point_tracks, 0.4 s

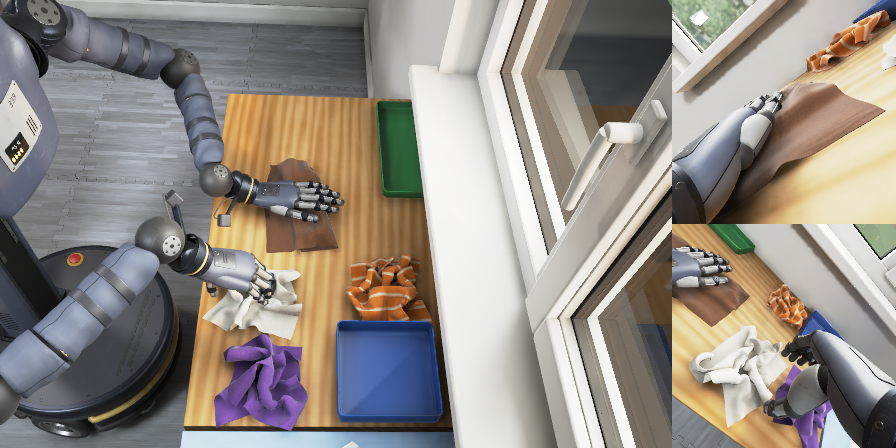R -178 116 1111, -5 59 80, 98 -12 15, 70, tips 15 4 125, 21 89 126, 4 89 125, -12 90 121, -27 91 108. L -75 0 1393, 46 57 68, -89 28 37, 28, tips 54 -105 74, 27 -143 97, 4 -153 102, -18 -145 98, -39 -122 85. Base. Camera 1846, 5 -59 -80
0: (231.4, 250.1, 1.014)
1: (212.0, 290.3, 1.104)
2: (261.7, 283.7, 1.117)
3: (0.015, 0.004, 0.125)
4: (0.021, 0.089, 0.126)
5: (0.004, 0.089, 0.125)
6: (-0.012, 0.090, 0.121)
7: (-0.027, 0.091, 0.108)
10: (274.3, 191.1, 1.311)
11: (292.9, 226.0, 1.402)
12: (311.3, 220.2, 1.384)
13: (0.054, -0.105, 0.074)
14: (0.027, -0.143, 0.097)
15: (0.004, -0.153, 0.102)
16: (-0.018, -0.145, 0.098)
17: (-0.039, -0.122, 0.085)
base: (0.000, 0.000, 0.000)

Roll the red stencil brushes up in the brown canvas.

0: (231.9, 250.3, 1.015)
1: (212.4, 290.4, 1.104)
2: (262.2, 283.8, 1.118)
4: (0.021, 0.090, 0.125)
5: (0.004, 0.090, 0.125)
6: (-0.012, 0.089, 0.121)
7: (-0.027, 0.091, 0.109)
10: (283.1, 191.3, 1.315)
11: (300.5, 226.6, 1.405)
12: (319.5, 221.0, 1.386)
13: (0.057, -0.104, 0.075)
14: (0.027, -0.143, 0.098)
16: (-0.017, -0.144, 0.098)
17: (-0.040, -0.122, 0.086)
